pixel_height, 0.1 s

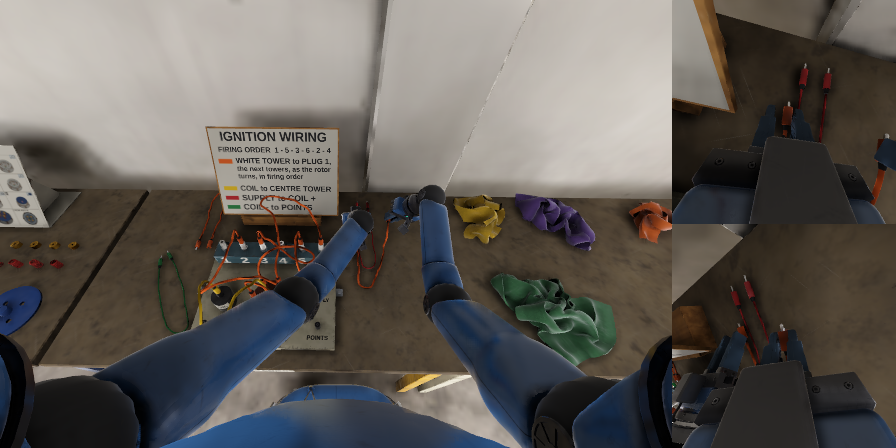R 199 729 600, -35 86 38, 90 42 -12, 13. L 65 754 618, -4 73 68, 100 1 5, 25. Base. Head 0 52. Camera 780, 0 79 61, 100 0 0

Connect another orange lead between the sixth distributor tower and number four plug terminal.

R389216051500500500487 L353218020500500500500 B500500500
